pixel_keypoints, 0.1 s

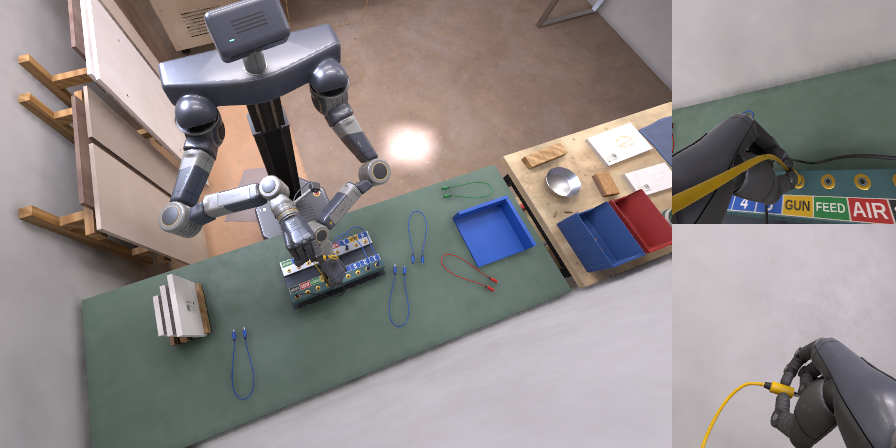R -42 101 796, 42 86 29, 25 20 -95, 2, tips 17 34 106, 20 56 108, 6 45 63, -10 43 56, -22 42 51. L -26 221 1145, -15 53 83, -71 -64 28, 0, tips 15 -35 124, 16 -54 126, 6 -43 72, -10 -41 64, -21 -39 58. Base. Camera 2131, 1 -35 -94

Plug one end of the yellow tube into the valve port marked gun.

R462497500482555496484558505t501507497i500493496m500499501r500500500l500500500 L496568511489582512495591509t499496499i500503499m500500500r500500499l500500499 B500500500
